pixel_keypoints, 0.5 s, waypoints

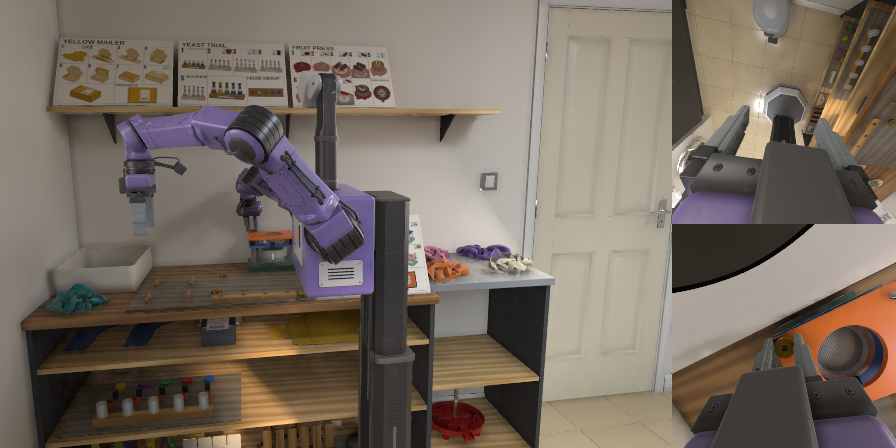R -367 17 2215, 4 86 50, 99 1 -10, 28. L -447 5 1178, 0 98 17, -18 -17 97, 94. Base. Camera 1417, 0 -98 -17

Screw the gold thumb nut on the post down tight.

R410468501413503502419505498 L305425500 B501500500
